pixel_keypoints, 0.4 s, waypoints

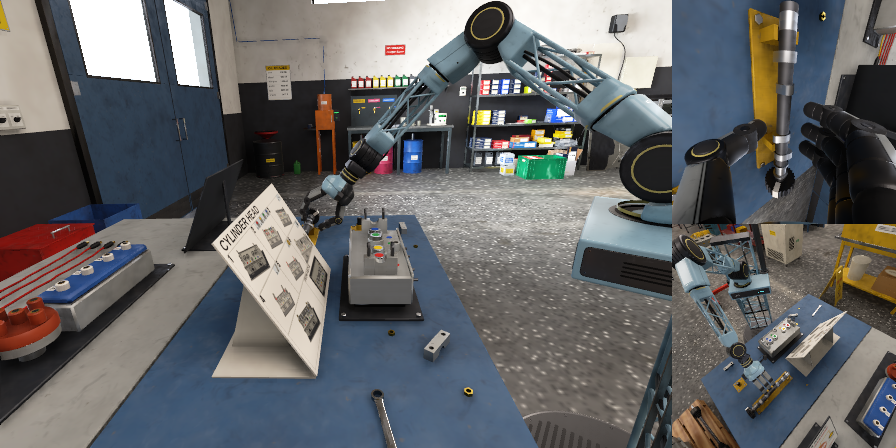R -73 -18 1191, -61 73 29, -79 -59 -16, 46, tips 0 -36 176, 30 34 178, 0 34 178, -30 34 178. Base. Camera 465, -3 -94 -33

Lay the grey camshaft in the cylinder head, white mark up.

R498454500484500499470486501t500505499i500498500m500498500r500498500
